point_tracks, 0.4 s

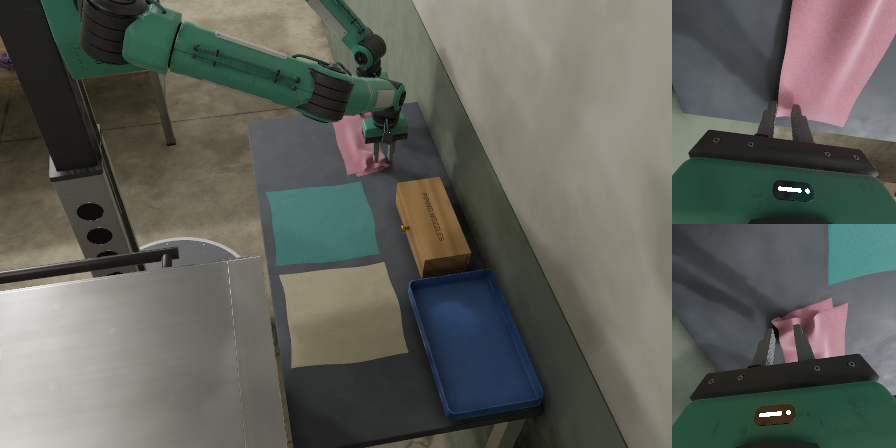R 125 -180 1795, 0 65 76, -99 13 -11, 28. L 91 -324 1937, 1 65 76, -99 13 -10, 22. Base. Camera 2126, 0 -66 -75
0: (384.3, 120.9, 1.704)
1: (390.7, 154.4, 1.798)
2: (373.1, 156.6, 1.792)
10: (367.5, 76.8, 1.846)
11: (359.3, 111.5, 1.935)
12: (373.6, 109.8, 1.939)
base: (0.000, 0.000, 0.000)

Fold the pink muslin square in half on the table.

0: (384.8, 116.0, 1.695)
1: (391.4, 149.9, 1.789)
2: (373.3, 152.1, 1.783)
10: (367.6, 76.8, 1.846)
11: (359.4, 111.5, 1.935)
12: (373.7, 109.8, 1.939)
